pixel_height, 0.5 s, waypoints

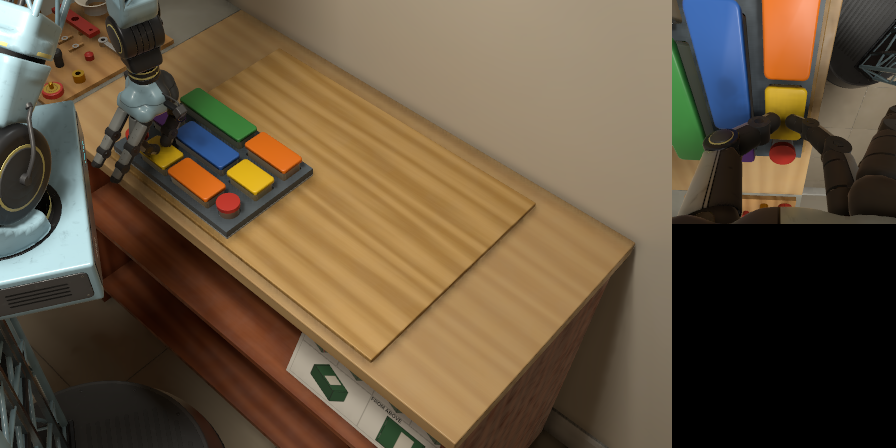R -344 1158 1230, 1 100 1, -68 1 -73, 5, tips 0 -17 174, 30 128 154, 0 12 177, -30 127 155. Base. Camera 1243, 1 75 66, 100 -2 0

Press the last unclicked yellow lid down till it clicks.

R153135096498500501499t500500502i500501499m500500502r500501499 B500500500
